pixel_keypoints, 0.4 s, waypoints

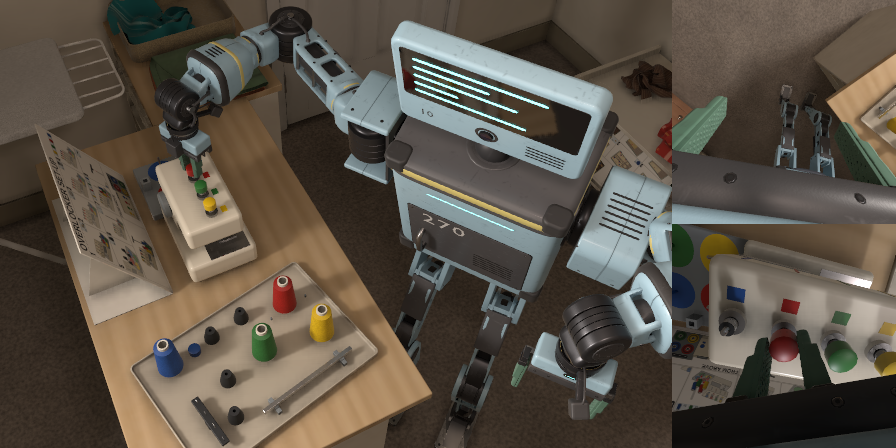R -331 -129 1603, -2 61 79, 80 48 -36, 27. L 343 267 1093, -2 61 79, -90 -36 25, 110. Base. Camera 1430, 1 -61 -79

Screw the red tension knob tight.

R348359500357406502355424498 B500500500
